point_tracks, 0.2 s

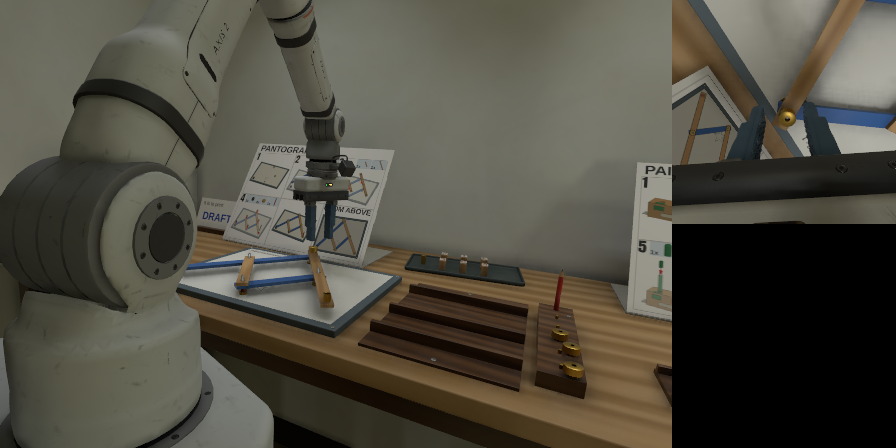R -34 21 846, -5 98 18, -78 8 -63, 36. Camera 1038, 5 -98 -18
0: (321.2, 176.2, 0.824)
1: (329.2, 231.7, 0.863)
2: (308.0, 234.2, 0.828)

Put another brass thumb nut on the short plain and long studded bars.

0: (342.0, 175.7, 0.785)
1: (347.3, 233.5, 0.828)
2: (329.7, 237.0, 0.785)
